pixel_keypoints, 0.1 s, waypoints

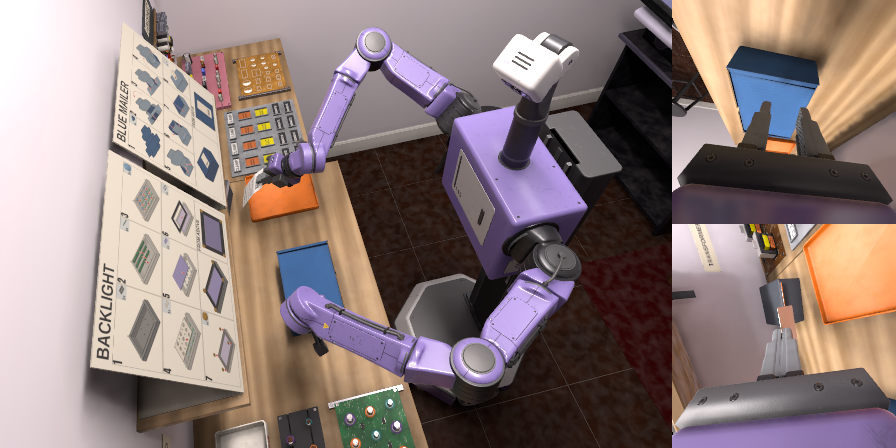R -214 -129 1329, -72 20 67, 68 41 61, 0. L -71 210 1121, -4 19 98, -97 21 -8, 35. Base. Camera 1184, -6 -57 -82

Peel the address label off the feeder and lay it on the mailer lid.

R474447456443462459446465455 L469628500 B500500500
